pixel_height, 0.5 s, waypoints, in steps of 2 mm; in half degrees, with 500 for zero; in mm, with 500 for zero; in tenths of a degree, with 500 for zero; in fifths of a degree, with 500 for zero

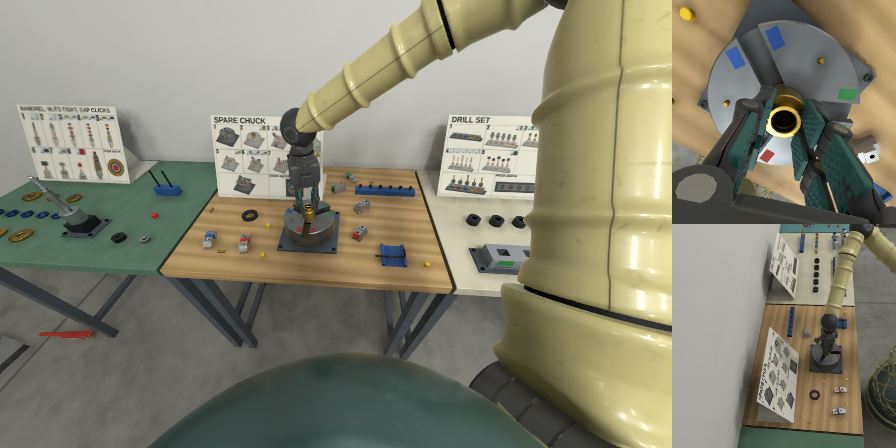R -86 444 532, 0 100 0, 97 0 26, 27. Base. Head -15 45. Camera 1425, 0 71 71, 100 0 0

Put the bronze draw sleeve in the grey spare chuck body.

R307204490500500501489 B500500500 E501500
